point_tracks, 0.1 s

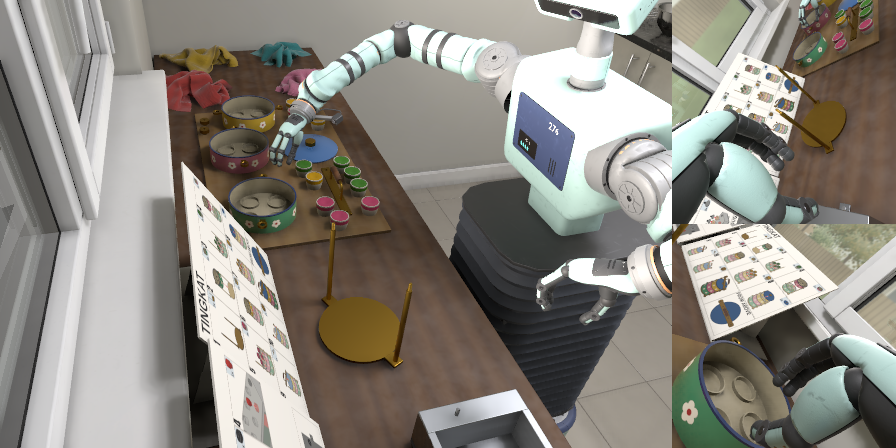R -125 -152 1266, -26 92 30, -46 16 -88, 34, tips 13 16 105, 18 62 106, 3 63 105. L 317 116 720, -13 74 65, 86 42 -30, 38, tips 13 -14 104, 18 -65 105, 4 -65 105. Base. Camera 796, 5 -78 -62
0: (294.6, 110.9, 1.231)
1: (288.9, 159.3, 1.290)
2: (276.7, 160.4, 1.243)
3: (0.013, 0.016, 0.105)
4: (0.018, 0.062, 0.106)
5: (0.003, 0.063, 0.105)
10: (608.2, 244.7, 0.642)
11: (587.9, 317.5, 0.711)
12: (546.2, 297.9, 0.729)
13: (0.013, -0.014, 0.104)
14: (0.018, -0.065, 0.105)
15: (0.004, -0.065, 0.105)
base: (0.000, 0.000, 0.000)

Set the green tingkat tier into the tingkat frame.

0: (294.7, 123.8, 1.251)
1: (289.1, 170.9, 1.311)
2: (277.0, 172.5, 1.263)
3: (0.013, 0.015, 0.105)
4: (0.018, 0.060, 0.106)
5: (0.003, 0.062, 0.105)
10: (608.1, 244.7, 0.642)
11: (587.7, 317.5, 0.711)
12: (546.0, 297.9, 0.729)
